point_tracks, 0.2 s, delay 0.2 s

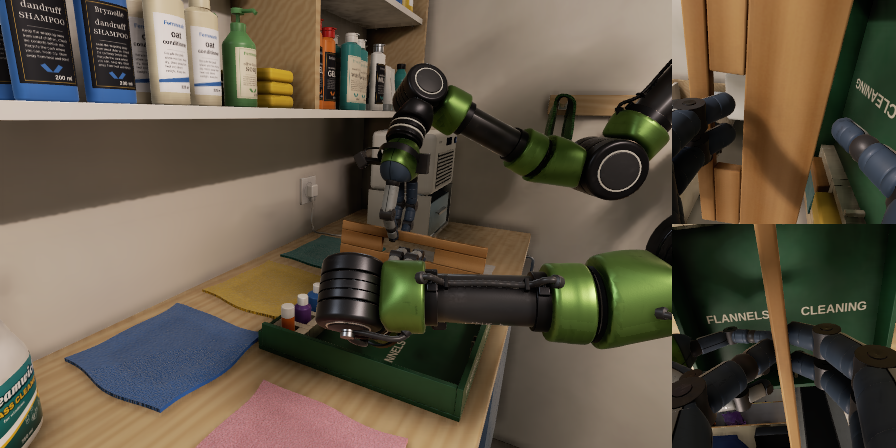R 101 12 675, -2 96 27, 48 -23 85, 4, tips 0 -12 144, 12 9 146, -12 9 146. L 121 95 648, 47 -22 85, -2 96 27, 67, tips 0 42 145, 12 -41 147, -12 -41 146. Base. Camera 386, 2 -96 -27
0: (399.8, 158.6, 0.642)
1: (392.4, 231.8, 0.664)
2: (397.4, 228.3, 0.685)
3: (0.000, -0.012, 0.144)
4: (0.012, 0.009, 0.146)
5: (-0.012, 0.009, 0.146)
10: (381.9, 312.2, 0.545)
11: (407.6, 305.8, 0.659)
12: (411.6, 256.4, 0.636)
13: (0.000, 0.042, 0.145)
14: (0.012, -0.041, 0.147)
15: (-0.012, -0.041, 0.146)
base: (0.000, 0.000, 0.000)

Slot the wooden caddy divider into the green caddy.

0: (399.8, 158.4, 0.641)
1: (392.8, 231.3, 0.666)
2: (397.0, 228.4, 0.683)
3: (0.000, 0.010, 0.132)
4: (0.012, -0.008, 0.137)
5: (-0.012, -0.009, 0.137)
10: (367.1, 305.3, 0.493)
11: (393.6, 319.1, 0.603)
12: (401.8, 262.3, 0.597)
